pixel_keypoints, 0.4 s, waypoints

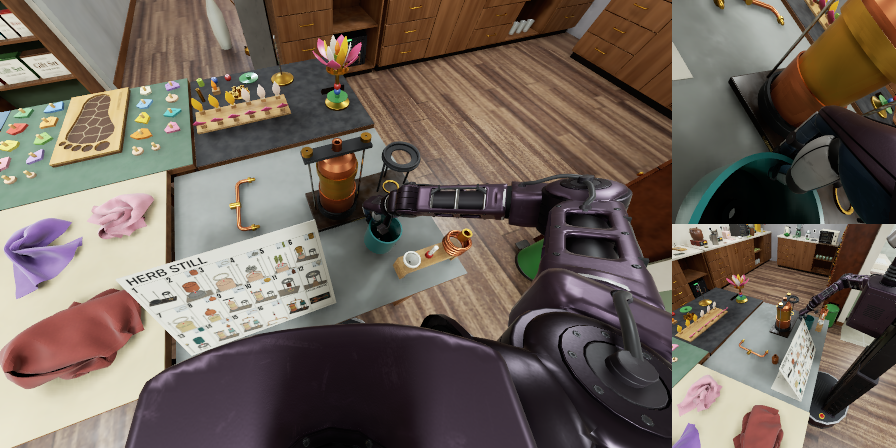R 110 -11 698, 8 53 84, -65 -62 45, 0, tips 13 32 104, 20 41 105, 6 43 104, -9 36 47, -18 35 42. Base. Camera 715, 0 -47 -88

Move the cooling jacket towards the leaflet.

R510476487515517479510507489t506534479i494482490m497486491r500500500l500500500 B500500500
